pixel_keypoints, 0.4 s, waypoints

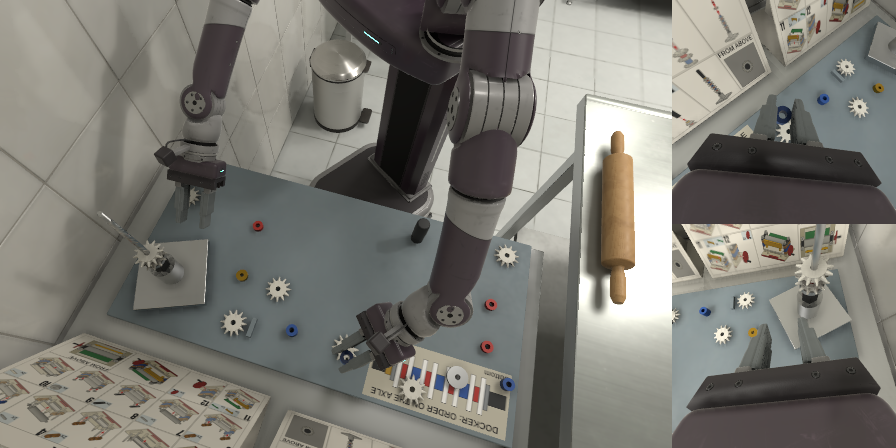R -283 -11 772, -19 93 30, -97 -23 9, 39. L 16 236 688, -69 55 47, -39 -83 40, 23. Base. Camera 849, 1 -42 -91

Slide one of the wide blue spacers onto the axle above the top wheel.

R415390607428473604402470599 L497586420443614432448646433 B500500500
